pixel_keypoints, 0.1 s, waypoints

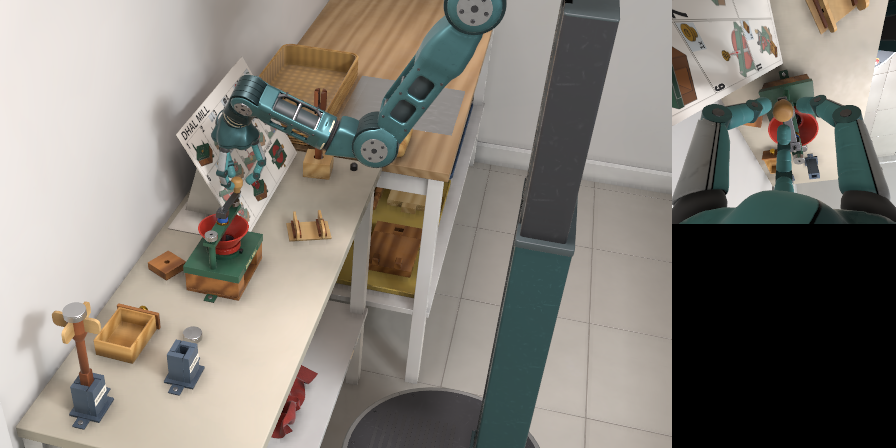R -215 -100 1897, -3 81 59, 54 51 -67, 35, tips 0 -26 152, 22 13 153, -22 13 152. Base. Camera 1229, 4 -81 -58

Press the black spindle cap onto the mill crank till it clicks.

R399345494395411493406426495t500501500i498499500m501499500 B500500501
